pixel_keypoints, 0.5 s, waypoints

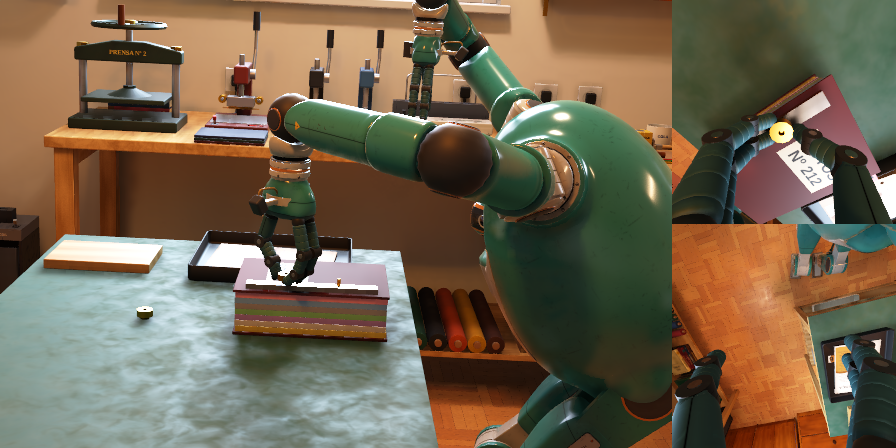R 176 -234 1965, -5 97 25, -21 23 -95, 126, tips 0 -75 146, 12 74 147, -12 74 147. L -77 73 1461, -6 97 25, -79 -20 58, 15, tips 0 16 145, 12 -16 146, -12 -17 147. Base. Camera 538, 5 -97 -25

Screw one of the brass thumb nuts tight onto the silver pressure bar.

R589238500 L452453500436565498461572501t500505500i500495500m500495500 B500500500
